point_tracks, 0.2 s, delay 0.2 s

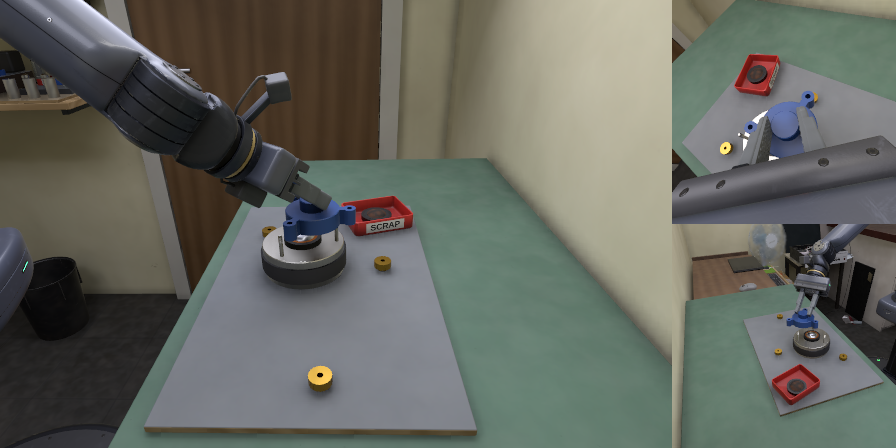R -33 -38 559, 58 31 75, 68 32 -66, 33. Camera 365, -3 -89 -46
0: (242.3, 155.3, 0.469)
1: (297.5, 189.2, 0.577)
2: (322.9, 200.0, 0.542)

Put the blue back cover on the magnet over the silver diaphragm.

0: (231.4, 150.6, 0.498)
1: (288.4, 184.8, 0.601)
2: (306.2, 192.3, 0.575)
